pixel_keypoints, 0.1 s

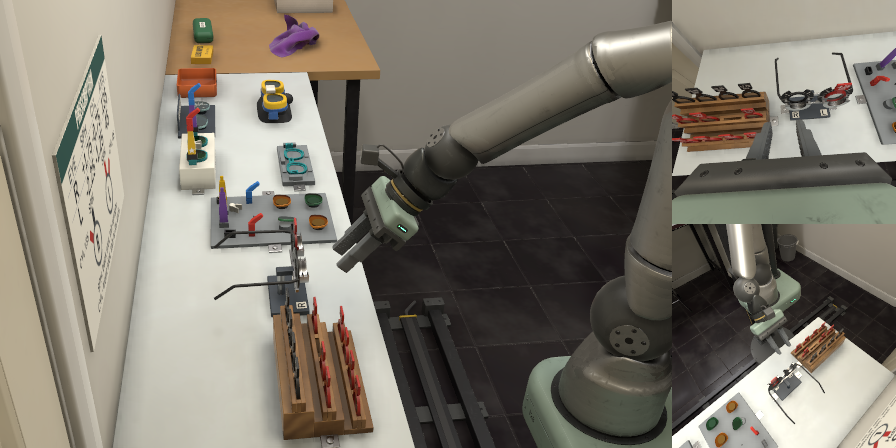R 13 46 1110, -68 66 32, -14 -55 83, 34. Camera 766, 3 -84 -54

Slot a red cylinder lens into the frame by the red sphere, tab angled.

R574502475522602477516569478
